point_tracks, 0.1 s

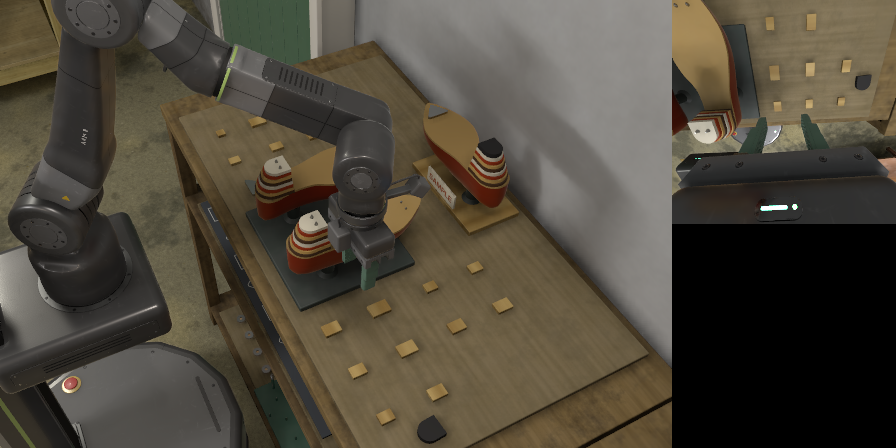R 34 66 1108, -1 65 76, 47 67 -57, 48. Base. Camera 1919, 0 -66 -76
0: (360.2, 214.0, 1.017)
1: (346.6, 251.2, 1.128)
2: (368.8, 283.2, 1.088)
base: (0.000, 0.000, 0.000)

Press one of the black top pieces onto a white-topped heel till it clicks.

0: (379.8, 245.7, 1.002)
1: (364.5, 280.4, 1.113)
2: (388.1, 313.6, 1.073)
